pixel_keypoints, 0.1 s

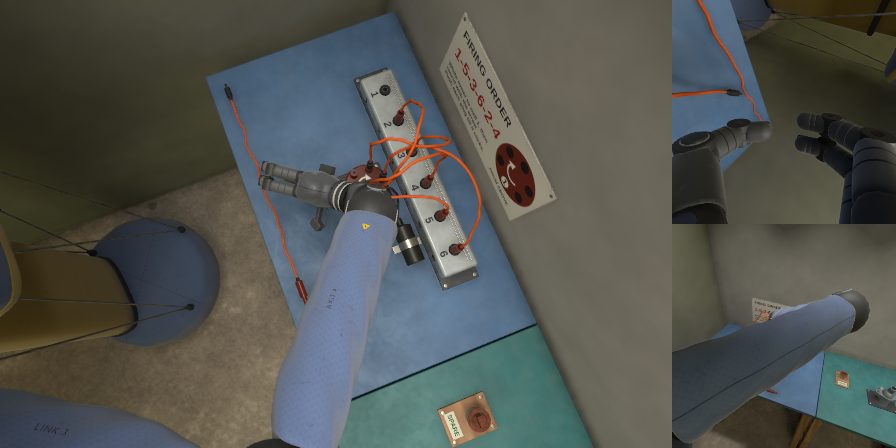R -131 -110 964, -76 -29 58, -61 0 -79, 28, tips 0 -26 159, 15 24 160, -15 25 160. Base. Camera 1121, 0 -18 -98

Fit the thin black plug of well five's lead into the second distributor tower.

R473427502446419513426418511t500500500i500500500m500500500 B500500500
